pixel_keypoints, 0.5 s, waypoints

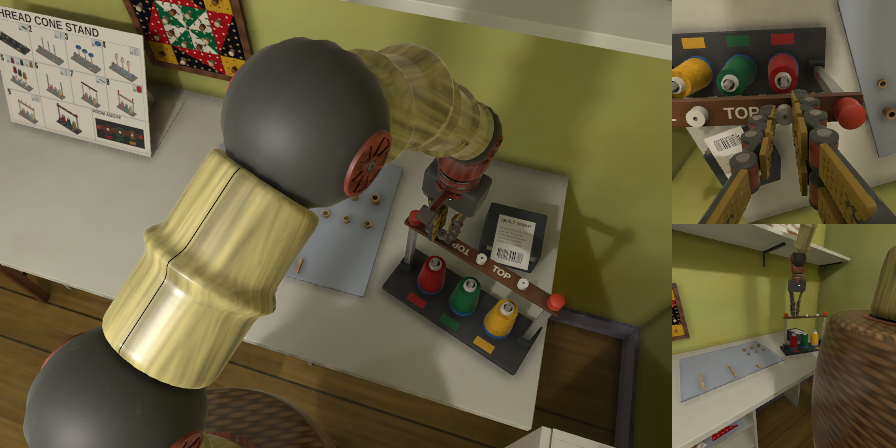R 190 11 964, 5 47 88, -80 -51 32, 14. Base. Camera 1931, -4 -49 -87

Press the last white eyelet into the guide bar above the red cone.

R614459507609516509600507504 B500500500
